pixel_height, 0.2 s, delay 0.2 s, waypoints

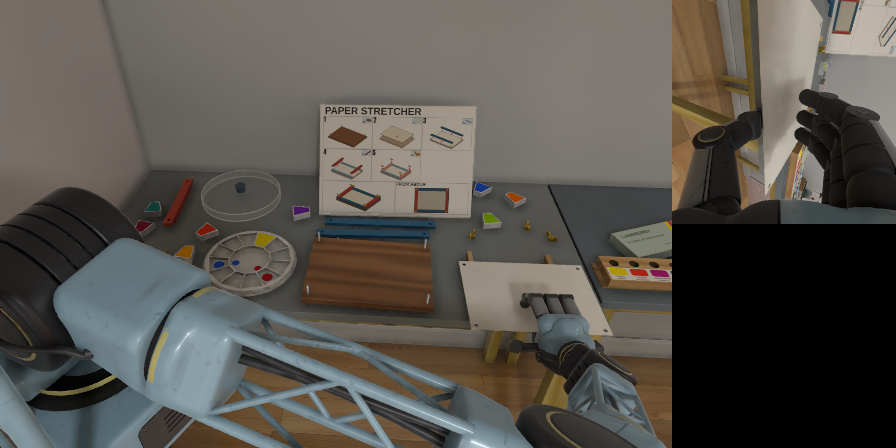R 431 831 723, 5 45 89, 2 -89 45, 35, tips 0 -31 176, 30 28 178, 0 28 178, -30 28 178. Base. Camera 864, 0 62 78, 100 0 0

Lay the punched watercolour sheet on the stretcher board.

R539317034498500500495t500499500i500489499m500489499r500489499 B500500500
